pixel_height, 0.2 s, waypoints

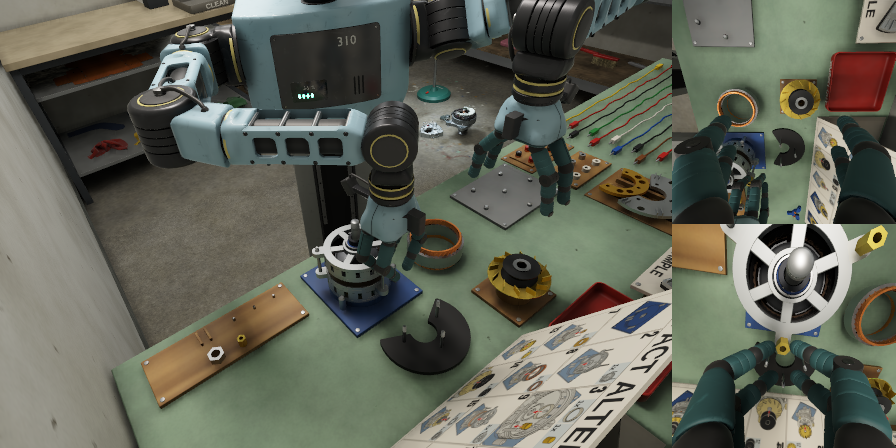R 44 487 467, 0 100 0, 71 0 70, 14, tips 18 -16 130, 19 14 130, -19 15 130, -19 -14 130. L 233 391 525, 0 100 0, 59 0 -81, 110, tips 19 63 131, 19 -63 131, -19 -63 131, -19 63 132. Base. Camera 611, -6 65 76, 100 9 0

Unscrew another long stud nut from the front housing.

R385265125500570500496t500503501i500498501m500498501r500502501 L516181221500500500499t500501500i500499500m500499500r500501500 B500500500
